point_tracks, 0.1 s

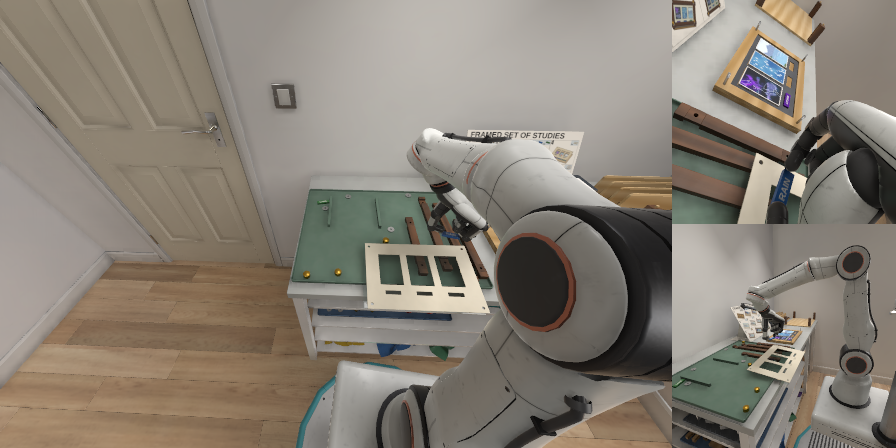R 344 33 675, -1 72 70, 97 19 -17, 25, tips 24 35 155, 24 99 157, 9 64 89, -14 61 79, -31 59 72. Base. Camera 609, 0 -71 -71
0: (466.0, 203.0, 0.591)
1: (441.4, 232.6, 0.679)
2: (457.3, 235.5, 0.671)
3: (0.024, 0.035, 0.155)
4: (0.024, 0.099, 0.157)
5: (0.009, 0.064, 0.089)
6: (-0.014, 0.061, 0.079)
7: (-0.031, 0.059, 0.072)
base: (0.000, 0.000, 0.000)

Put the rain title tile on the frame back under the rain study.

0: (490.2, 204.6, 0.586)
1: (465.6, 234.9, 0.672)
2: (476.4, 236.5, 0.667)
3: (0.024, 0.041, 0.153)
4: (0.025, 0.092, 0.155)
7: (-0.030, 0.059, 0.072)
